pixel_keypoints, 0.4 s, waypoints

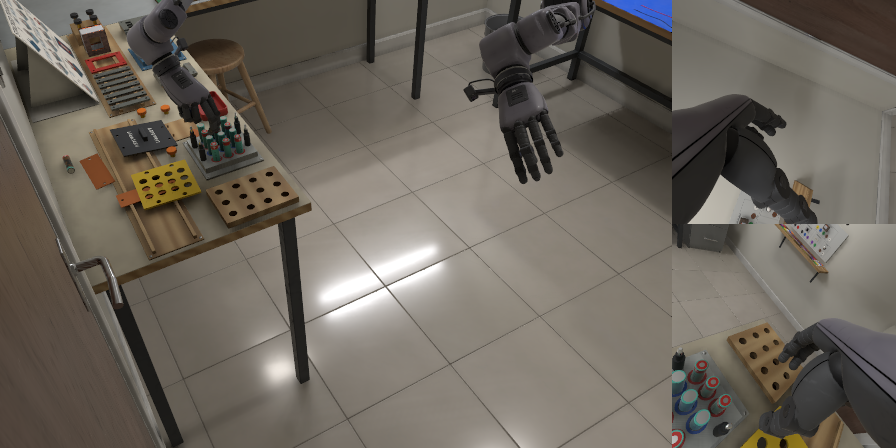R -320 -241 1456, 4 73 68, 80 39 -47, 64, tips 15 7 124, 24 87 125, 5 87 125, -11 40 66, -27 38 59. L 332 -99 1044, 40 90 17, 33 -32 89, 96, tips 15 12 123, 26 -105 124, 5 -106 125, -16 -106 122, -40 -102 103. Base. Camera 1778, -2 -73 -69

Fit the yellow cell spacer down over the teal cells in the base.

R342291484341348489364370482t500500500i500500500m500500500r500500499l500500499 L667315500 B500500500
